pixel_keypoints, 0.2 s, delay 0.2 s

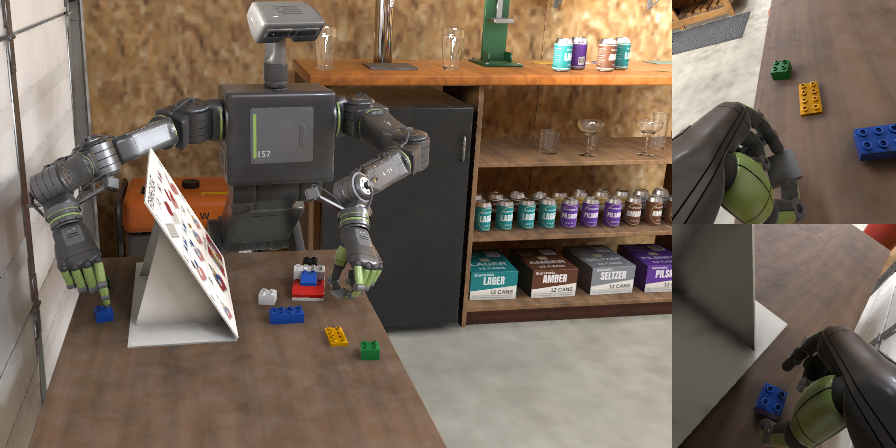R -436 128 1499, 20 89 40, 42 29 -86, 37, tips 15 11 124, 15 83 125, 7 43 74, -10 40 66, -21 39 60. L 10 142 1563, -32 94 12, -48 -27 83, 15, tips 17 -24 107, 17 -67 108, 6 -43 69, -10 -40 61, -21 -40 56. Base. Camera 1382, 2 -95 -31

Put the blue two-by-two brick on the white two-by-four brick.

R246516500265592502270610498t500500500i500501500m500500500r500500500l500500499 L512489523493574511500579521t499497498i501506498m500499496r500500497l500499497 B500500500
